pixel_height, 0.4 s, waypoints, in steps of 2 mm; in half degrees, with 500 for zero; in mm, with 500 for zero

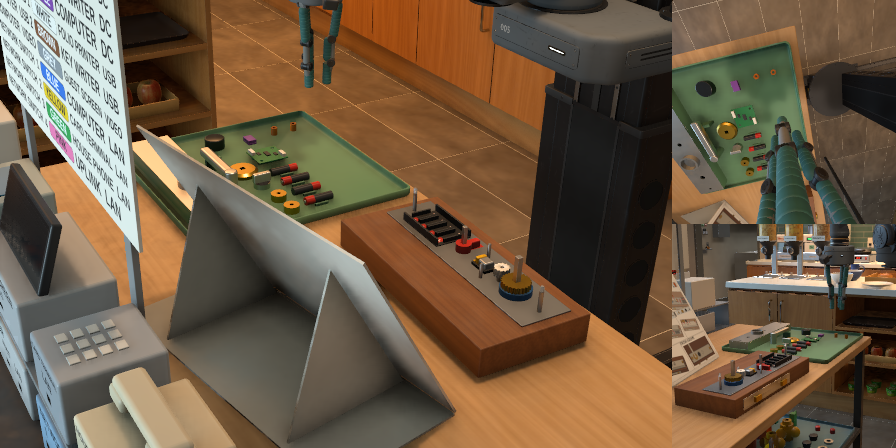R -31 605 1610, -1 100 0, 50 0 86, 25. Camera 1567, 0 49 87, 100 -1 0

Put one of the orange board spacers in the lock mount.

R293087456500504501499
